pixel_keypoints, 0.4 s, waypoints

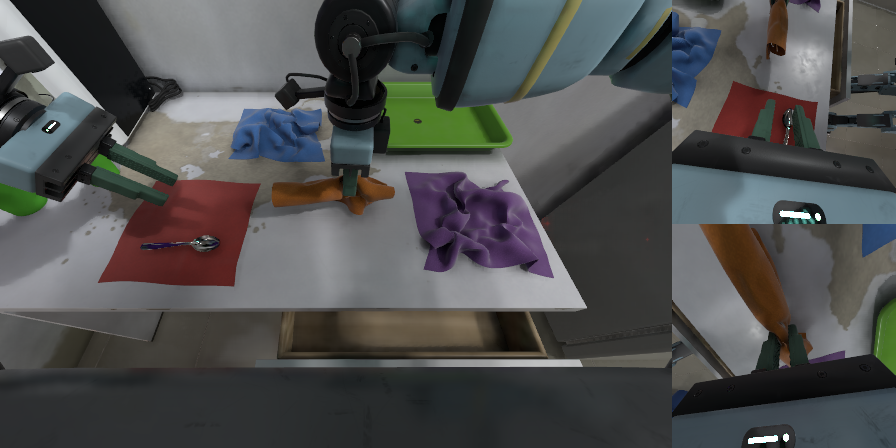R 23 -66 390, 1 54 84, 9 -84 54, 13. L -239 -51 327, 70 38 60, 1 84 -54, 26. Base. Head 0 57. Camera 495, 0 -54 -84

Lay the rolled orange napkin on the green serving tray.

R536292538522407538531392524 E499499
